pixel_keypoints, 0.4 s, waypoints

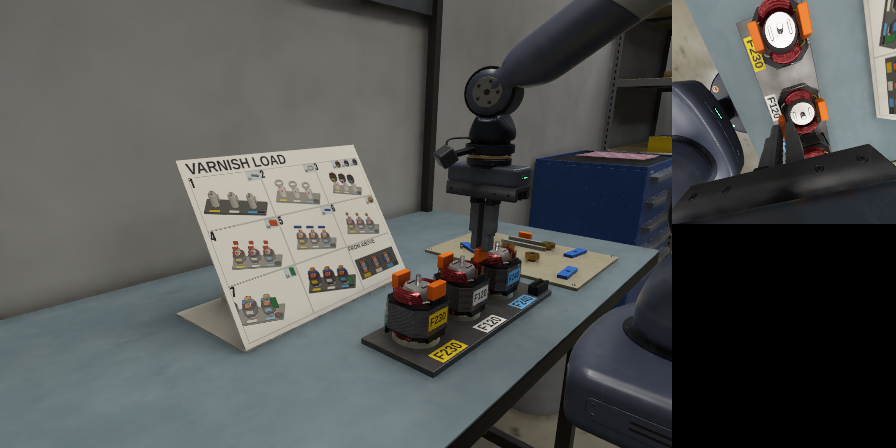R 227 28 702, 0 97 25, -70 -18 70, 7. Base. Camera 331, 0 -97 -25

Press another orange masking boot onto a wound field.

R649421505649537509637534501 B500500500
